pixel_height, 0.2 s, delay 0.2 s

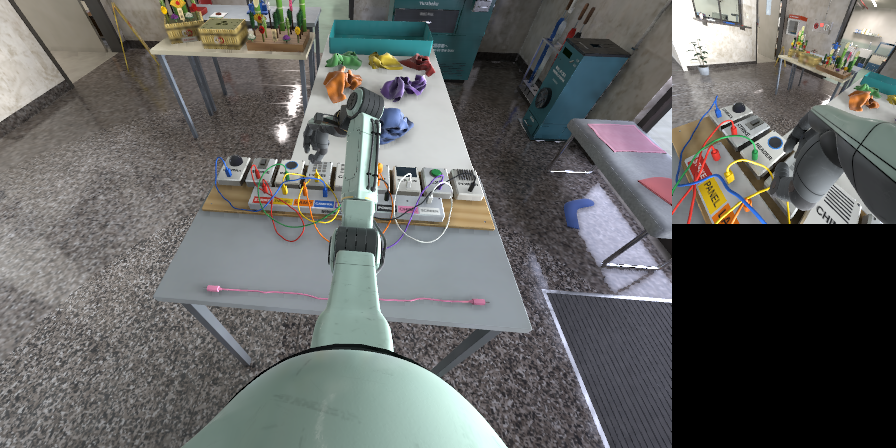R -82 538 704, -39 91 -14, -35 0 94, 9, tips 23 36 129, 23 77 130, 8 52 89, -14 48 80. Base. Camera 678, 0 77 63, 100 0 0

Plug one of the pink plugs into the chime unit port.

R331170139503506482501t500500500i500500500m500500499r500500500 B500500500
